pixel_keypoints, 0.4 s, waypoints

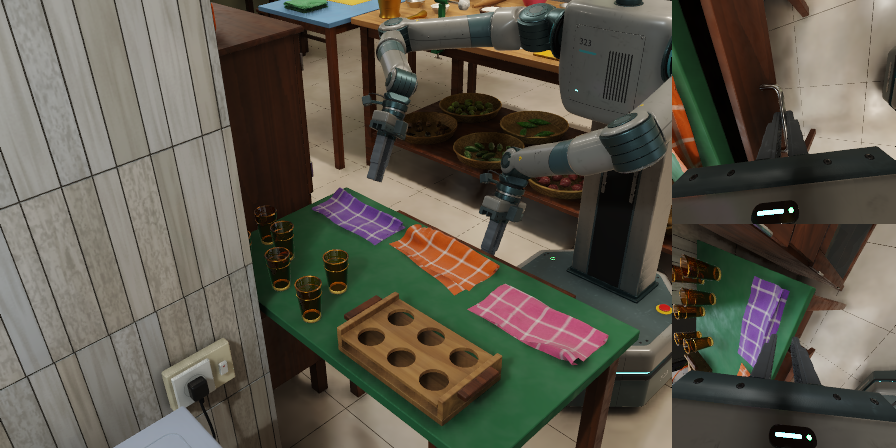R 106 -129 1801, -27 96 4, 51 11 86, 26. L 374 94 1682, -27 93 24, 71 2 71, 10. Base. Camera 1648, -7 -85 -52

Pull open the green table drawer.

R550363500 L689464533676529530672529535 B500500500
